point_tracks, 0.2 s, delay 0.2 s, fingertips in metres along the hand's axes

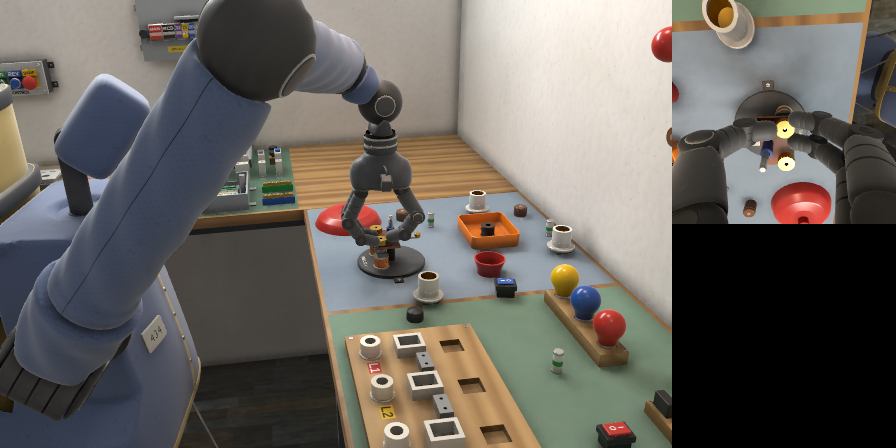R 85 33 1186, 4 92 39, -100 4 1, 12, tips 0 -19 158, 15 14 161, -15 15 161. Base. Camera 571, -4 -92 -40
0: (379.9, 180.1, 1.140)
1: (388.8, 240.4, 1.186)
2: (372.0, 241.0, 1.186)
3 thumb: (0.000, -0.019, 0.158)
4 index: (0.015, 0.014, 0.161)
5 middle: (-0.015, 0.015, 0.161)
base: (0.000, 0.000, 0.000)

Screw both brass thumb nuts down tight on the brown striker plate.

0: (379.7, 176.6, 1.136)
1: (393.3, 236.9, 1.183)
2: (367.4, 237.8, 1.183)
3 thumb: (0.000, -0.030, 0.159)
4 index: (0.015, 0.027, 0.160)
5 middle: (-0.015, 0.026, 0.160)
